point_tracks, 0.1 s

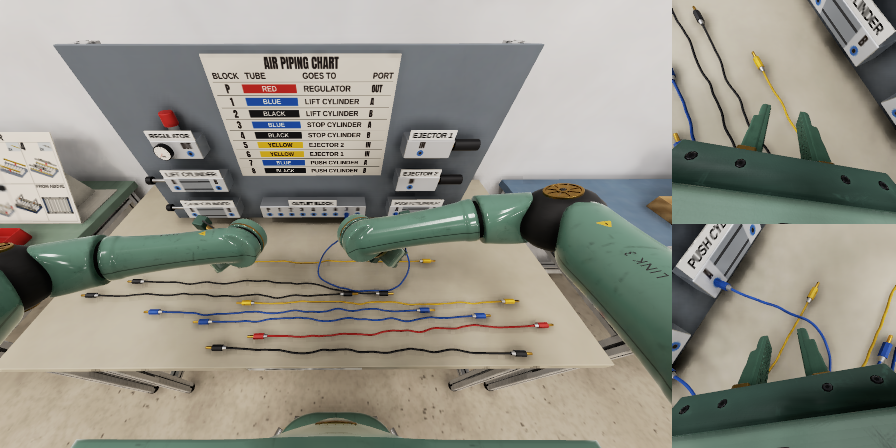R 154 66 605, 52 19 84, 63 58 -52, 34. L -289 78 597, -53 20 82, 62 -57 54, 34. Base. Head 0 47. Camera 1385, 0 -68 -73
0: (375.9, 242.1, 0.504)
1: (384.7, 241.2, 0.619)
2: (399.8, 253.8, 0.591)
10: (233.9, 247.1, 0.498)
11: (235.3, 245.8, 0.611)
12: (217.6, 258.7, 0.583)
base: (0.000, 0.000, 0.000)
head: (0.001, 0.822)

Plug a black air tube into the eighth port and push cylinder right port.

0: (369.9, 246.3, 0.499)
1: (383.9, 246.7, 0.609)
2: (397.1, 261.2, 0.578)
10: (212.4, 247.4, 0.501)
11: (213.2, 248.2, 0.609)
12: (196.0, 262.6, 0.577)
